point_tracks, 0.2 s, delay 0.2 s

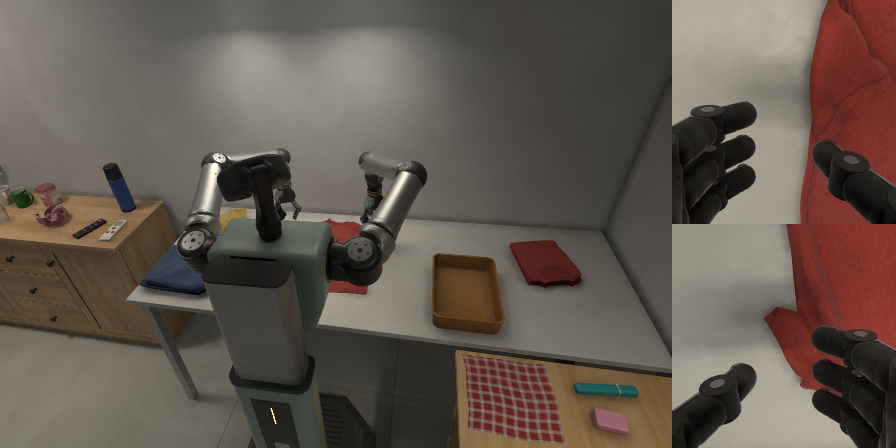R 166 0 1661, 7 81 58, -98 -7 21, 35, tips 0 -27 145, 23 26 146, 0 26 146, -23 25 147. L -212 -36 1743, 8 81 58, 98 6 -21, 36, tips 0 27 145, 23 -26 146, 0 -26 146, -23 -25 146. Base. Camera 1108, -7 -81 -58
0: (373.7, 199.2, 1.591)
1: (380.4, 223.4, 1.655)
2: (367.5, 222.6, 1.666)
3: (0.000, -0.027, 0.145)
4: (0.023, 0.026, 0.146)
5: (0.000, 0.026, 0.146)
6: (-0.023, 0.025, 0.147)
10: (283.7, 192.1, 1.673)
11: (293.7, 215.3, 1.737)
12: (281.9, 214.7, 1.748)
13: (0.000, 0.027, 0.145)
14: (0.023, -0.026, 0.146)
15: (0.000, -0.026, 0.146)
16: (-0.023, -0.025, 0.146)
base: (0.000, 0.000, 0.000)

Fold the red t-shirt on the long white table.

0: (360.5, 204.8, 1.565)
1: (367.8, 229.3, 1.629)
2: (354.9, 228.3, 1.640)
6: (-0.023, 0.026, 0.146)
10: (286.7, 192.4, 1.676)
11: (296.7, 215.3, 1.742)
12: (284.6, 215.3, 1.750)
13: (0.000, 0.028, 0.145)
